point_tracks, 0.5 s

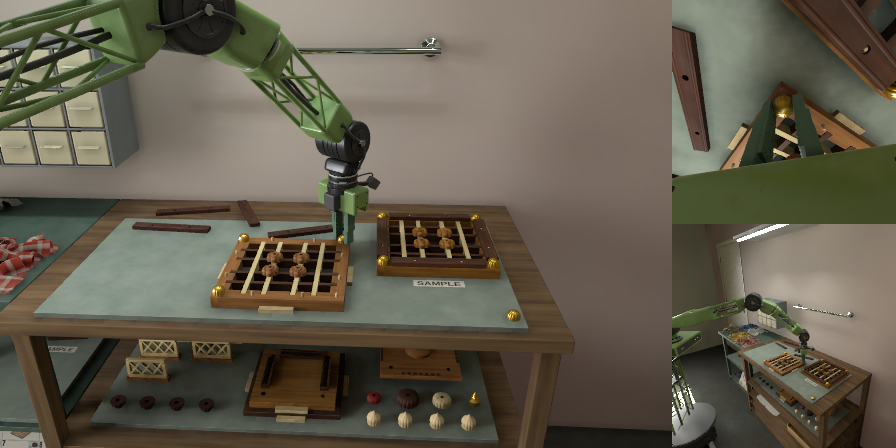R 17 40 1294, 1 91 42, 72 29 -63, 23. Base. Camera 625, -1 -91 -42
0: (342.1, 191.6, 1.243)
1: (335.7, 237.6, 1.307)
2: (349.2, 243.3, 1.280)
base: (0.000, 0.000, 0.000)

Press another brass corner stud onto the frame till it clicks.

0: (341.9, 199.5, 1.251)
1: (339.0, 246.3, 1.308)
2: (345.3, 249.0, 1.295)
